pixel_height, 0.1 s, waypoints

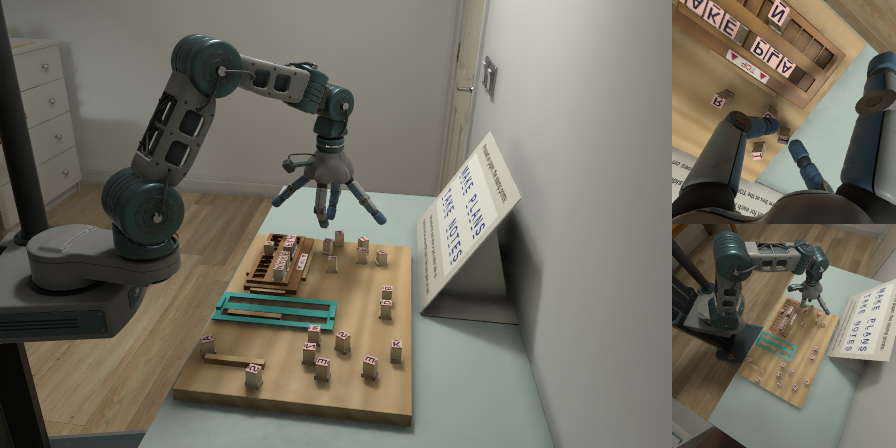R -1 532 1143, -1 100 0, 30 0 95, 25, tips 0 -22 157, 124 0 138, 0 22 157, -124 0 138. Base. Camera 635, 1 43 90, 100 -3 0

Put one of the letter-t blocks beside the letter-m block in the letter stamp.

R332216101500474499501t500500500i500500500m500500500r500500500 B500500500
